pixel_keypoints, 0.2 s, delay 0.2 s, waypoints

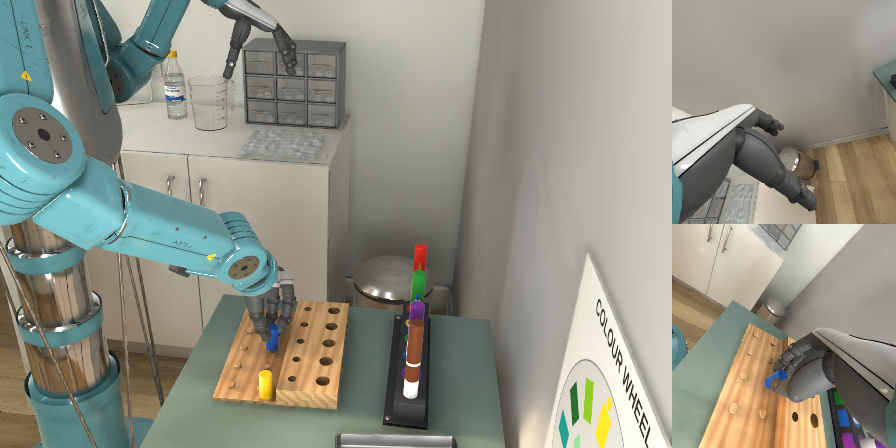R -99 158 974, -2 89 45, 43 -40 81, 9, tips 16 37 123, 24 60 125, 6 62 125. L -139 -281 1191, -2 89 45, -94 13 -30, 96, tips 15 12 123, 21 -106 124, 4 -106 125. Base. Camera 630, 2 -89 -45

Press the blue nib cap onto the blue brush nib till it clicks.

R463504462460619469468610460t501511496i499494498m500493497 L421167500 B500500500
